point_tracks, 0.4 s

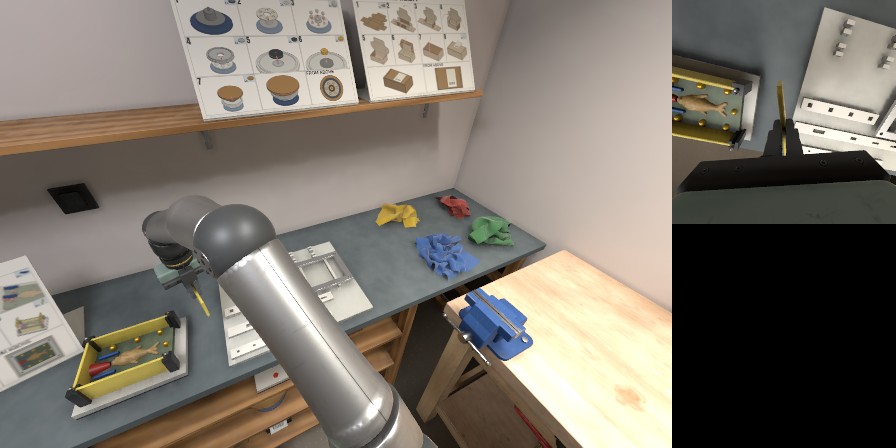R -386 187 726, 1 80 60, 74 -41 54, 5. Base. Camera 1604, 0 -80 -60
0: (178.9, 259.8, 0.654)
1: (190.0, 293.6, 0.719)
2: (199.2, 288.6, 0.733)
base: (0.000, 0.000, 0.000)

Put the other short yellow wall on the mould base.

0: (139.0, 283.9, 0.599)
1: (155.9, 316.8, 0.668)
2: (164.7, 313.7, 0.675)
